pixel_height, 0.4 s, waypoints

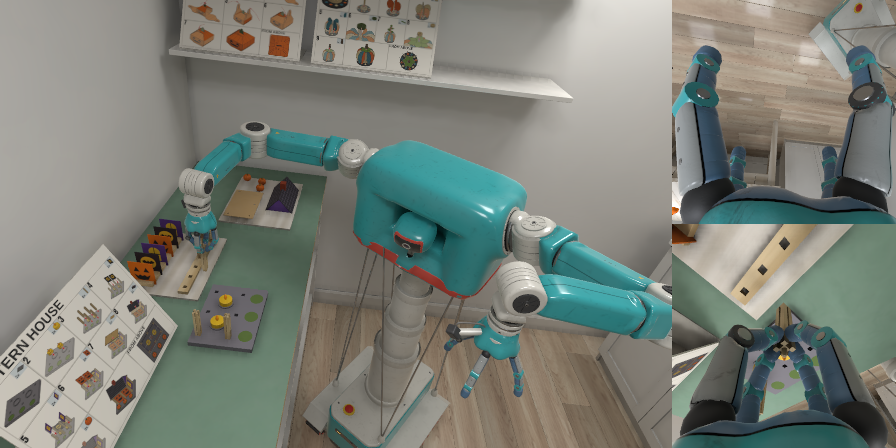R -310 789 948, 0 100 -1, 100 0 -7, 7, tips 0 -10 122, 10 0 123, 0 11 122, -10 0 122. L 351 669 504, 0 100 0, -76 0 64, 126, tips 0 73 123, 73 0 123, 0 -73 123, -73 0 123. Base. Camera 934, 6 58 82, 100 -10 0

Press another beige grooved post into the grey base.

R229271163500499499493t500527478i462500462m500463466r537500464 L481367264 B500500500
